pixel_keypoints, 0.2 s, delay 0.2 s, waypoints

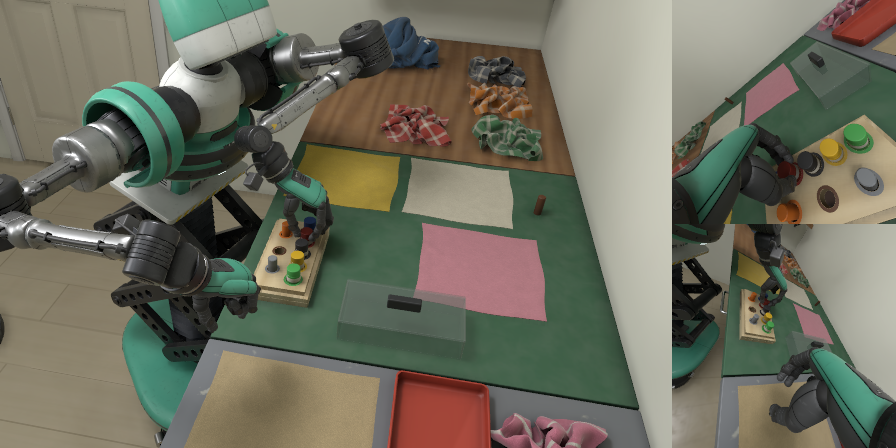R -167 139 905, -4 79 61, 70 -41 58, 33, tips 15 23 125, 23 71 126, 6 71 125, -10 40 66, -21 39 59. L -59 17 1200, -5 79 60, -100 -9 4, 17, tips 15 -30 124, 23 -59 125, 6 -63 125, -10 -43 56, -22 -42 51. Base. Camera 1643, 5 -79 -60

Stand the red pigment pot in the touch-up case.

R384546501374649499404621502t500500500i500500500m501500500r500500500l500501499 L471437499460510499481512499t500502500i500498500m500498500r500500500l501500501 B500500500
